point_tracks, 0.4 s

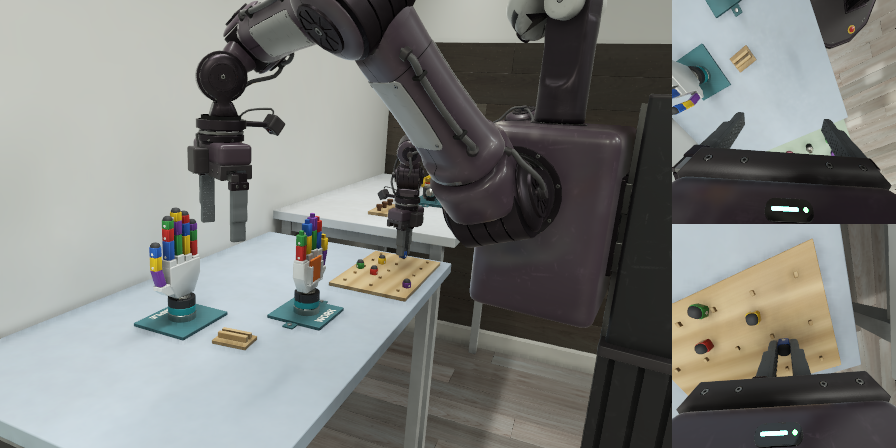R 186 73 1469, -5 97 24, 66 -15 74, 17. L -169 -1 783, -5 97 24, 54 23 -81, 110. Base. Camera 466, 5 -97 -24
0: (405.7, 207.2, 1.441)
1: (398.3, 250.7, 1.456)
2: (405.8, 248.3, 1.483)
10: (220.4, 140.3, 0.754)
11: (238.2, 232.8, 0.731)
12: (205.9, 212.7, 0.836)
base: (0.000, 0.000, 0.000)

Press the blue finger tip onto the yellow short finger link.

0: (394.0, 186.4, 1.371)
1: (387.6, 231.6, 1.395)
2: (393.8, 230.8, 1.405)
10: (220.4, 140.3, 0.754)
11: (238.2, 232.9, 0.730)
12: (205.9, 212.7, 0.836)
